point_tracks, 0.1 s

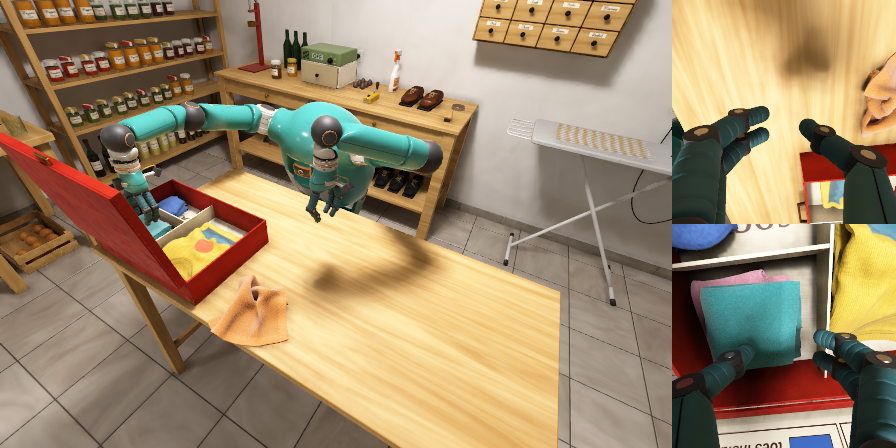R -572 -27 938, -7 82 57, 83 36 -41, 56, tips 0 -37 145, 12 36 146, -12 36 146. L -34 -28 863, -5 77 64, -65 46 -61, 28, tips 0 23 145, 12 -22 147, -12 -22 147. Base. Camera 714, 5 -78 -63
0: (130.5, 177.6, 0.869)
1: (135.3, 209.4, 0.954)
2: (150.2, 218.5, 0.922)
3: (0.000, -0.037, 0.145)
4: (0.012, 0.036, 0.146)
5: (-0.012, 0.036, 0.146)
10: (324.1, 174.6, 0.787)
11: (316.7, 216.5, 0.849)
12: (328.5, 208.8, 0.878)
13: (0.000, 0.023, 0.145)
14: (0.012, -0.022, 0.147)
15: (-0.012, -0.022, 0.147)
base: (0.000, 0.000, 0.000)

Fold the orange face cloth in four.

0: (130.7, 177.5, 0.869)
1: (135.2, 209.3, 0.953)
2: (150.2, 218.5, 0.922)
4: (0.012, 0.036, 0.147)
10: (324.0, 174.5, 0.787)
11: (316.6, 216.5, 0.849)
12: (328.5, 208.8, 0.878)
13: (0.000, 0.024, 0.146)
